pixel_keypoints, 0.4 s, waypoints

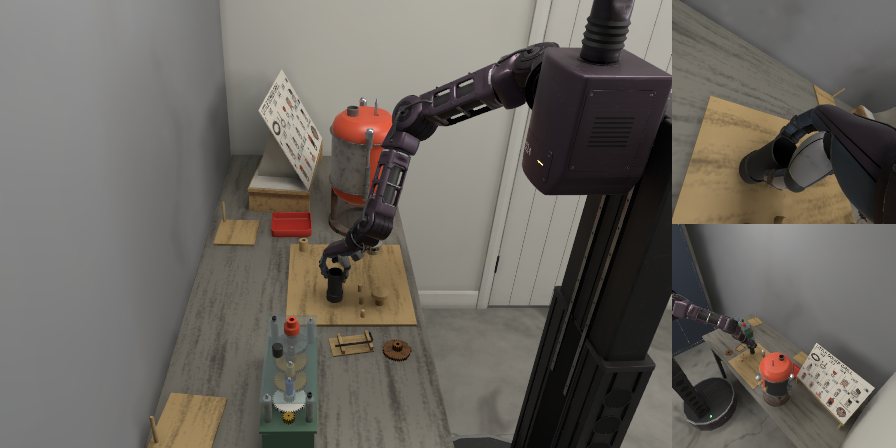R -3 131 1473, -3 85 52, -88 -27 39, 32, tips 13 16 105, 20 60 105, 6 59 105, -8 36 47, -18 35 43. Base. Camera 983, 3 -85 -52

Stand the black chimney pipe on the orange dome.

R504425481510494481497487480t502515497i499492498m500493498r500500500l500500500 B500500500
